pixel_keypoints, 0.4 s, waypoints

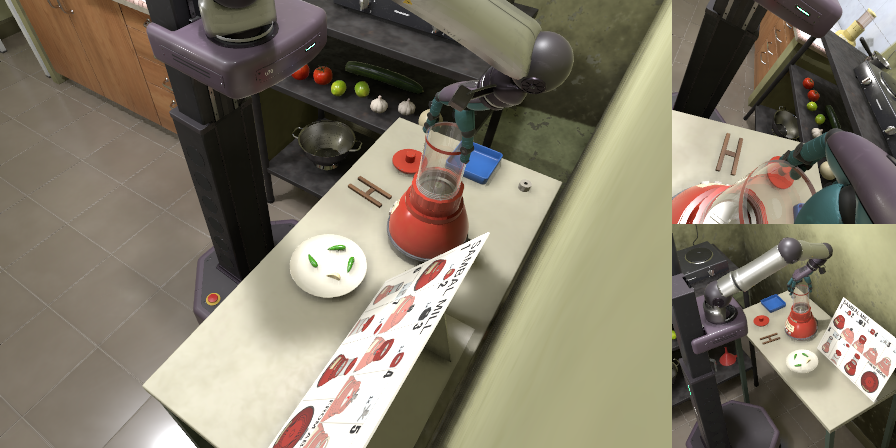R 198 -150 827, -1 64 77, -49 -67 55, 79, tips 14 -2 125, 23 96 127, 6 89 126, -10 43 56, -22 42 51. Base. Camera 803, 0 -64 -77

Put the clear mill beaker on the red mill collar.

R623288505623396511594355500t501537499i499490501m500482497r500499500l500500500 B500500500
